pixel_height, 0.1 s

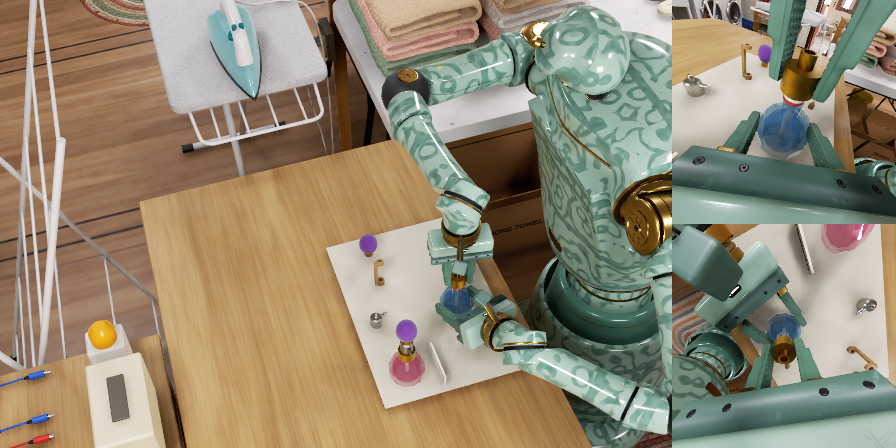R 142 1366 1063, 0 100 0, -99 0 -11, 30. L 143 1441 1063, -47 38 80, 86 0 51, 65. Camera 1479, -5 75 66, 100 6 0

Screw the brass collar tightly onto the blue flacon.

R457278108500500500496 L456300037500500500490
